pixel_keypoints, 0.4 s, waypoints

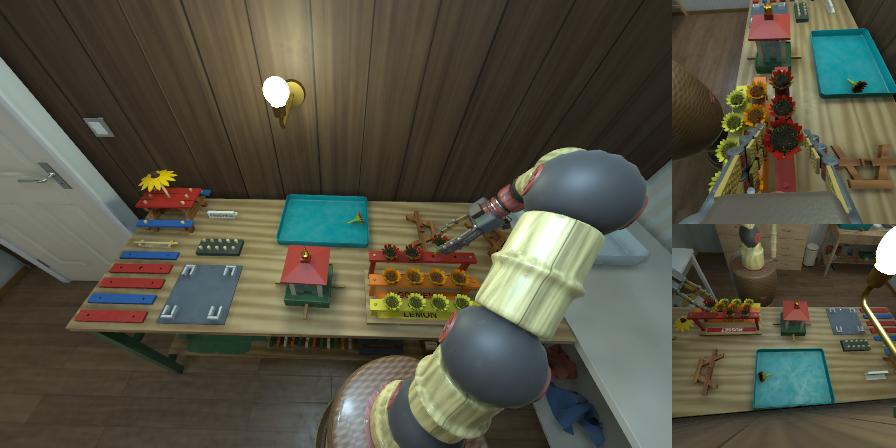R 357 56 842, -57 54 62, 3 -74 67, 56. Base. Camera 927, 0 -67 -74

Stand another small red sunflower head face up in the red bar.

R638497503607537508602514499 B500500500
